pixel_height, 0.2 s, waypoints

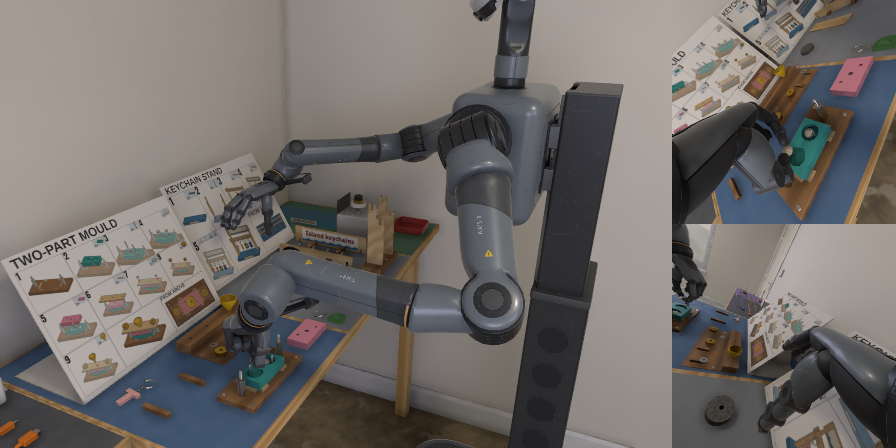R -220 524 1325, -17 91 -37, -72 -37 -58, 96, tips 17 -13 122, 29 106 123, 6 107 125, -18 107 121. L -157 620 878, -1 100 0, 57 0 -82, 3, tips 17 -31 107, 25 -58 109, 6 -44 66, -13 -41 59. Camera 682, 0 36 93, 100 -1 0

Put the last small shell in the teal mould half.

R249227157t500500500i500500500m500500500r500500500 L251366047500500500497t501496499i500504498m500500500r500500500
